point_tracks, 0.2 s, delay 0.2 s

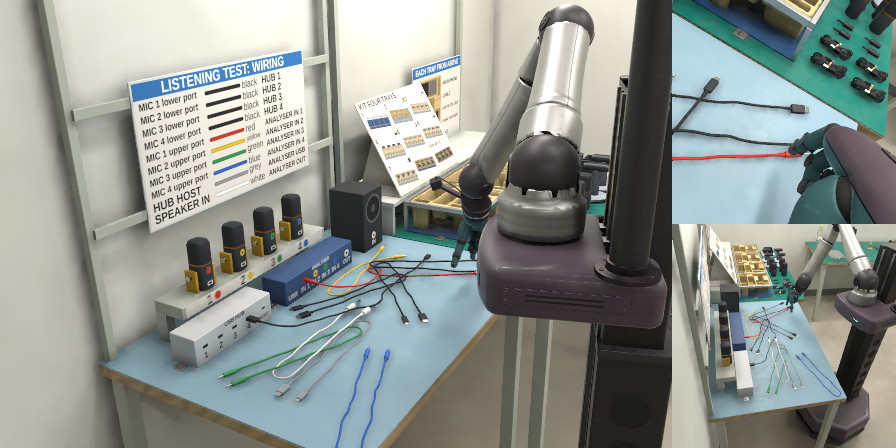R 307 84 1612, -22 94 27, 54 -11 83, 72, tips 15 -12 123, 15 106 124, 6 44 74, -10 40 65, -22 39 59. Base. Camera 729, -4 -93 -35
0: (477.1, 210.6, 1.580)
1: (455.8, 261.0, 1.574)
2: (470.5, 255.0, 1.650)
3: (0.015, -0.012, 0.123)
4: (0.015, 0.106, 0.124)
5: (0.006, 0.044, 0.074)
6: (-0.010, 0.040, 0.065)
7: (-0.022, 0.039, 0.059)
base: (0.000, 0.000, 0.000)

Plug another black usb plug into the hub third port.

0: (476.6, 210.6, 1.576)
1: (455.3, 261.1, 1.571)
2: (469.9, 255.0, 1.647)
4: (0.016, 0.106, 0.123)
7: (-0.021, 0.039, 0.059)
base: (-0.007, -0.021, 0.000)
